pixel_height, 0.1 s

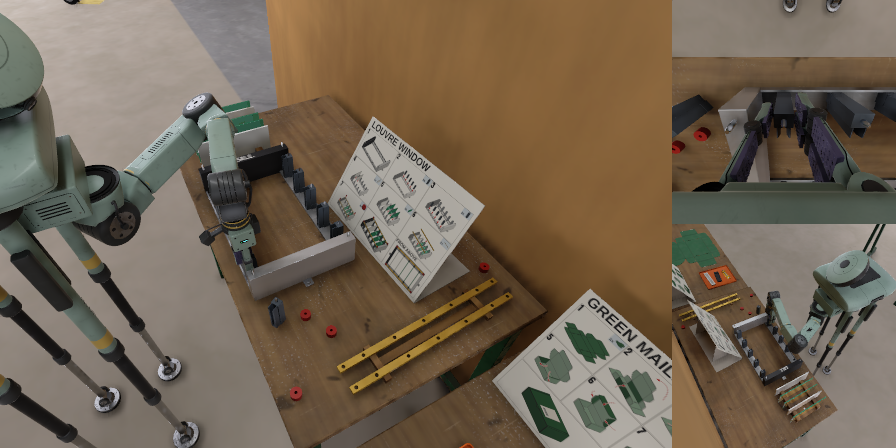R -221 795 629, 0 100 0, -46 0 89, 28. Base. Camera 871, 0 72 69, 100 0 0

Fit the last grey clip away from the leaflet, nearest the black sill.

R246261075500500500508 B500500500
